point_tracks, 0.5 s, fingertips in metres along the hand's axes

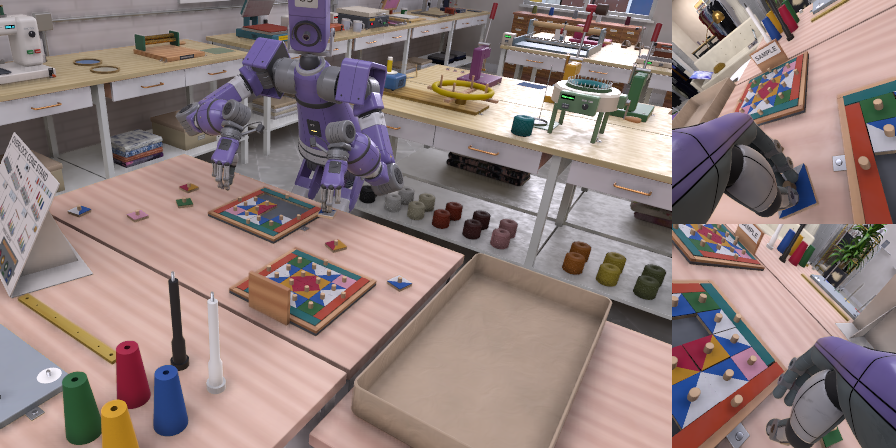R -339 -127 1728, -9 88 47, -24 43 -87, 23, tips 16 28 124, 24 66 125, 7 66 125, -10 41 65. L -25 -51 1627, -6 89 46, 11 -45 89, 5, tips 15 -36 125, 24 -55 126, 7 -56 125, -10 -40 65. Base. Camera 777, 7 -88 -46
0: (226.5, 145.9, 1.672)
1: (229.2, 179.7, 1.746)
2: (223.6, 184.8, 1.709)
3 thumb: (0.016, 0.028, 0.124)
4 index: (0.024, 0.066, 0.125)
5 middle: (0.007, 0.066, 0.125)
6 ring: (-0.010, 0.041, 0.065)
10: (328.9, 167.7, 1.572)
11: (327.2, 203.9, 1.638)
12: (326.1, 207.6, 1.616)
13 thumb: (0.015, -0.036, 0.125)
14 index: (0.024, -0.055, 0.126)
15 middle: (0.007, -0.056, 0.125)
16 ring: (-0.010, -0.040, 0.065)
base: (0.000, 0.000, 0.000)

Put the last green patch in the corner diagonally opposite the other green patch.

0: (186.5, 146.5, 1.650)
1: (193.0, 181.0, 1.723)
2: (184.1, 185.7, 1.688)
4 index: (0.024, 0.065, 0.125)
5 middle: (0.007, 0.065, 0.125)
6 ring: (-0.010, 0.041, 0.066)
10: (296.8, 161.5, 1.604)
11: (297.0, 197.6, 1.668)
12: (293.5, 200.3, 1.650)
13 thumb: (0.015, -0.037, 0.124)
14 index: (0.023, -0.053, 0.125)
15 middle: (0.006, -0.055, 0.125)
